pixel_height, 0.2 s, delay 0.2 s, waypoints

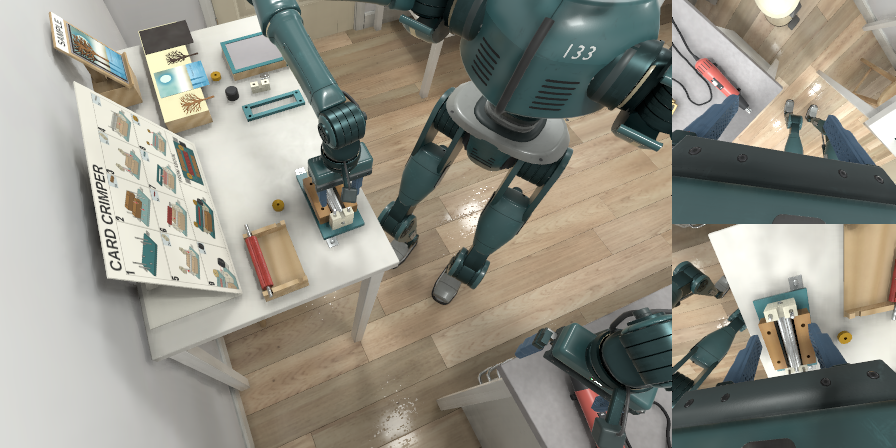R 14 716 434, 0 100 -1, -92 -1 -38, 61. L 335 630 74, 0 100 0, -79 0 61, 110. Base. Camera 832, 1 89 46, 100 -1 0

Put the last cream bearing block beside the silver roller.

R314150132500500500500 L560375203500500500500 B500501500
